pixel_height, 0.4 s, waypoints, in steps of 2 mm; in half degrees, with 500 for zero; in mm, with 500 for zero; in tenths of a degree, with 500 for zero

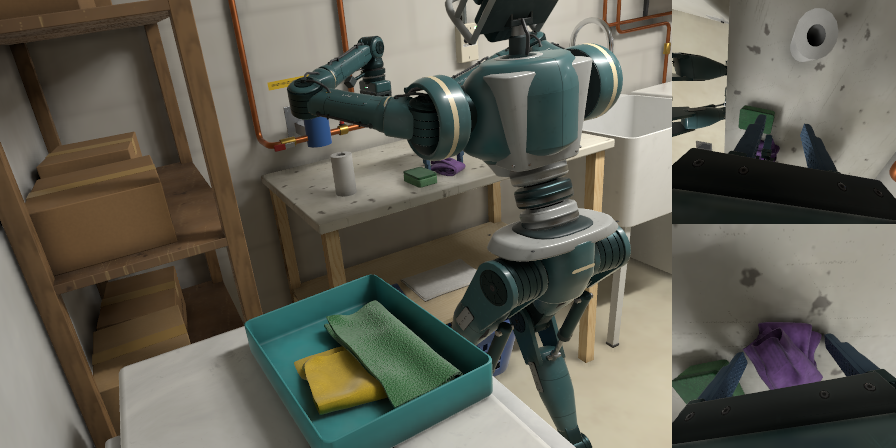R 272 493 1580, 0 100 0, 92 0 39, 108. L 80 319 1515, 0 100 1, -38 -1 92, 49. Base. Camera 1390, -5 38 92, 99 14 0

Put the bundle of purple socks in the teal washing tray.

R443164449500500500458
